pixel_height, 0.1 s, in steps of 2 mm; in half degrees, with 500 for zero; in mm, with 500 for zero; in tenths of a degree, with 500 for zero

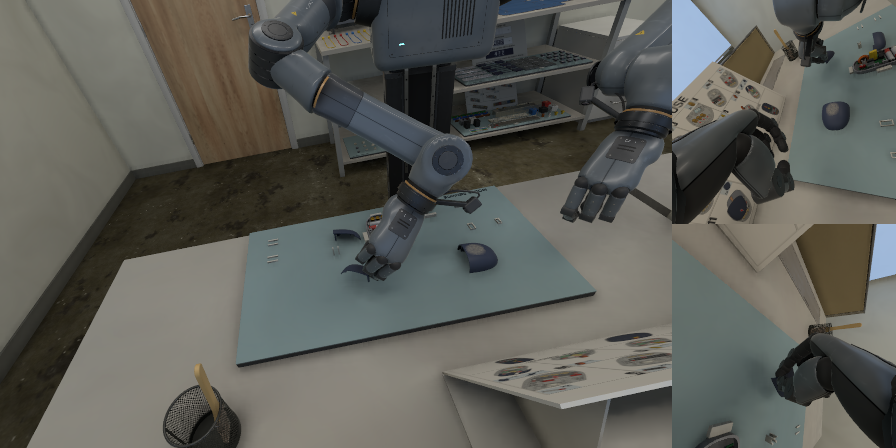R 10 443 415, -47 82 34, -43 13 -90, 0, tips 19 50 119, 25 62 125, 6 44 75, -13 40 67. L 354 383 422, 0 100 0, 73 0 68, 3, tips 17 -33 108, 25 -60 109, 6 -44 75, -13 -40 66. Base. Camera 1259, -9 63 77, 99 14 0

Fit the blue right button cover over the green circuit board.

R372255411499469500500t502507497i500493498m500500499r500500499 L581215438500500500501t500500500i499500500m500500500r500500500
